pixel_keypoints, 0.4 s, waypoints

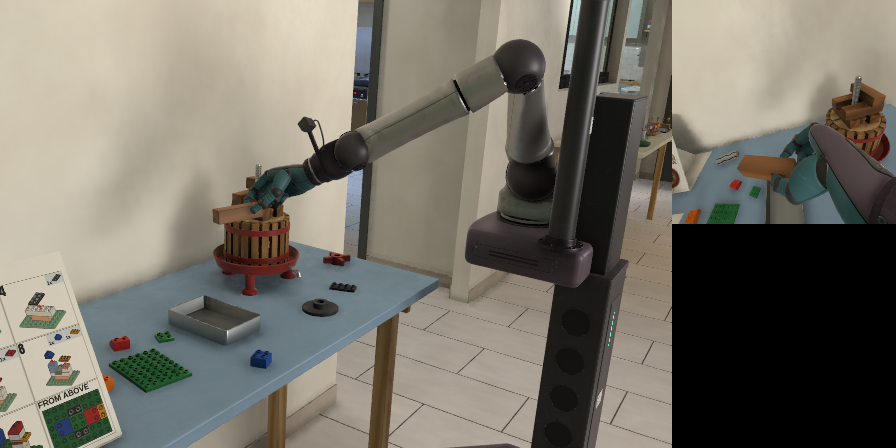R -172 -37 1415, -67 70 -25, -55 -24 80, 12, tips 15 29 124, 15 67 125, 6 45 63, -10 43 56, -22 42 51. Base. Camera 620, 5 -96 -27

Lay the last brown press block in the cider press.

R447367498402420526402417522t501513496i502487496m500500500r500500500l500500500 B500500500
